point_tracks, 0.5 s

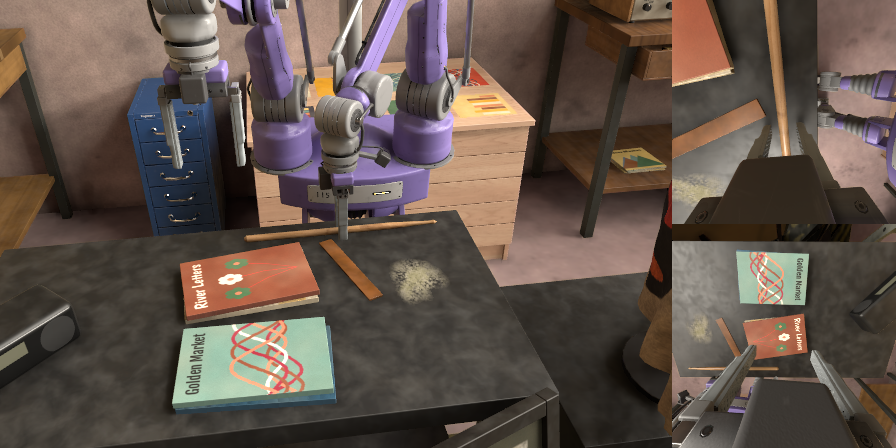R -185 -96 899, 3 84 54, -100 4 -2, 80. L 11 8 1240, 2 84 54, -13 -53 84, 35. Camera 686, -3 -84 -54
0: (195.9, 76.8, 0.835)
1: (242.4, 155.5, 0.900)
2: (173.4, 158.3, 0.898)
10: (339.4, 173.9, 1.175)
11: (338.5, 219.5, 1.263)
12: (342.2, 234.4, 1.216)

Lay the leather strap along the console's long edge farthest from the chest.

10: (339.4, 164.0, 1.160)
11: (338.0, 210.8, 1.248)
12: (342.8, 225.5, 1.202)
